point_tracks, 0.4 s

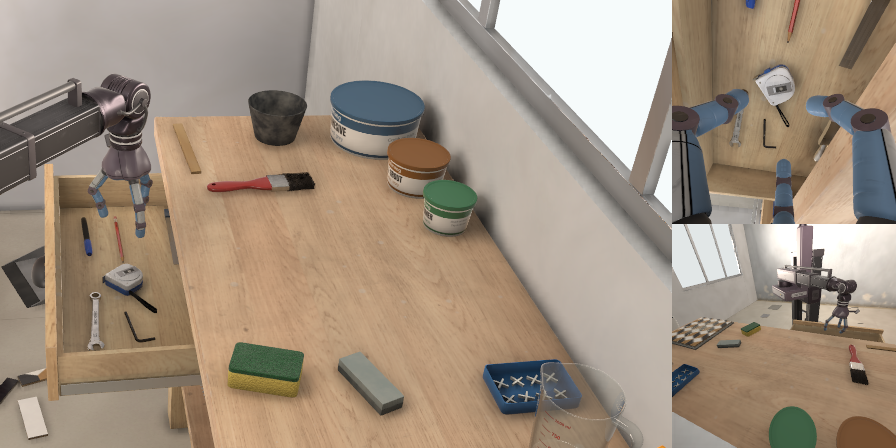R -404 -22 1958, -9 85 52, 100 8 4, 82, tips 0 -45 147, 28 16 147, -60 34 147. Camera 1935, 11 -84 -53
0: (125.3, 156.9, 1.896)
1: (100.3, 209.6, 1.956)
2: (153.0, 213.8, 1.960)
3: (0.000, -0.045, 0.147)
4: (0.028, 0.016, 0.147)
5: (-0.060, 0.034, 0.147)

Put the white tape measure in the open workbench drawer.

0: (113.4, 163.8, 1.868)
1: (87.8, 214.3, 1.941)
2: (151.5, 216.8, 1.941)
3: (0.000, -0.062, 0.147)
4: (0.053, 0.031, 0.146)
5: (-0.053, 0.031, 0.146)
